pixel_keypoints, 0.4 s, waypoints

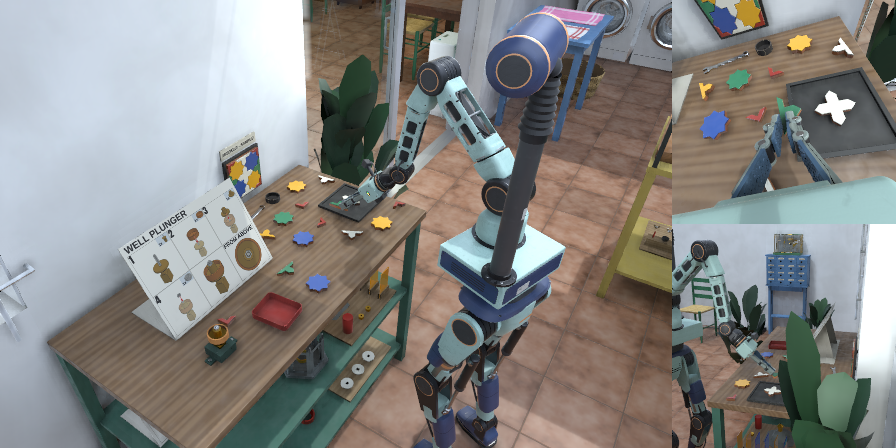R 35 -73 1874, -62 34 70, 50 -52 69, 9. Base. Camera 1153, 0 -80 -61

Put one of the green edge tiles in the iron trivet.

R530448512508467516510464512
